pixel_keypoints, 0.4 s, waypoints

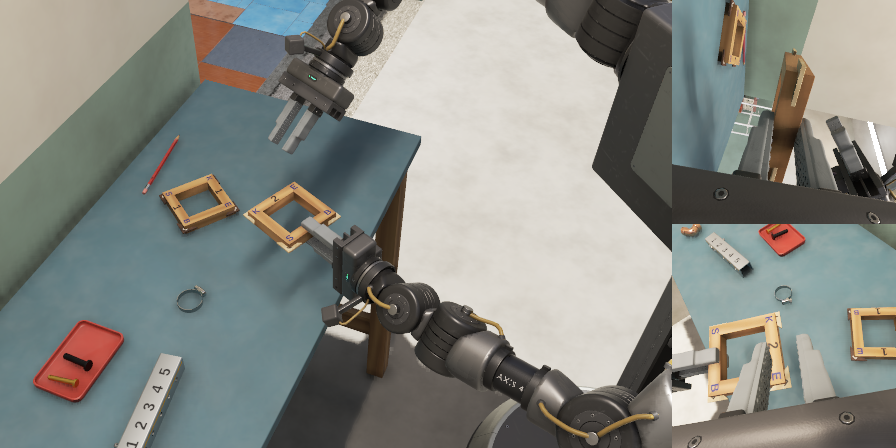R -83 -132 1223, -55 83 11, -69 -52 49, 23. L -40 12 1214, -69 -52 49, 1 -69 -72, 19. Camera 1014, 1 -69 -73

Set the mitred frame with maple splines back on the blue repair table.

R488335515462444510435414519 L528573500474503505474516494
